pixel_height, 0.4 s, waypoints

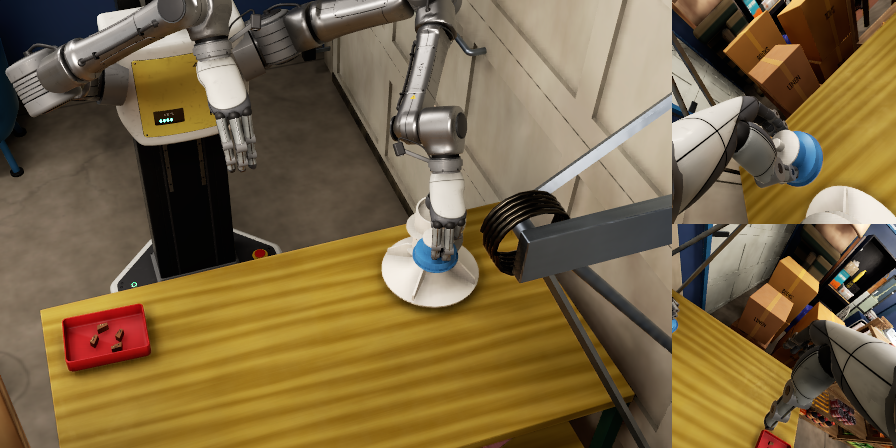R -158 1016 1225, 0 100 0, 33 0 -95, 104, tips 9 -10 133, 25 112 135, 7 113 135, -11 113 131. L 214 1296 1252, 1 100 -1, -10 1 99, 44, tips 13 -18 134, 26 -78 135, 7 -78 135, -11 -47 60. Base. Camera 1544, 1 70 71, 100 -1 0

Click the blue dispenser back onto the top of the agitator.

R236140527500500500500 L440194286502502501486t505457486i497523493m499520492r500500500 B500500500
